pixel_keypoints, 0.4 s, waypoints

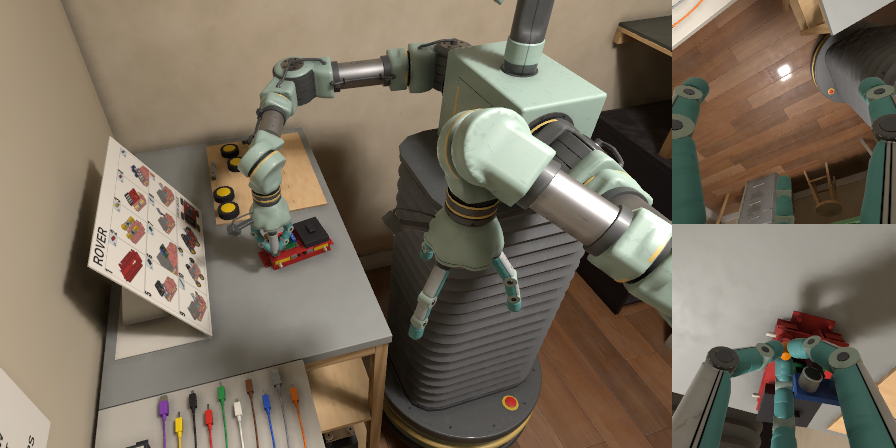R -141 56 1090, 2 74 68, -19 -66 73, 5, tips 0 -9 144, 10 6 145, -9 5 145. L 160 95 655, 2 74 67, -29 -64 72, 142, tips 0 82 147, 71 -41 147, -71 -41 147. Base. Camera 825, -2 -74 -67

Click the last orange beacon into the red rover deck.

R433481507440552497438528515t501526481i467481471m533481470 L628506500589542500643672500 B500500500
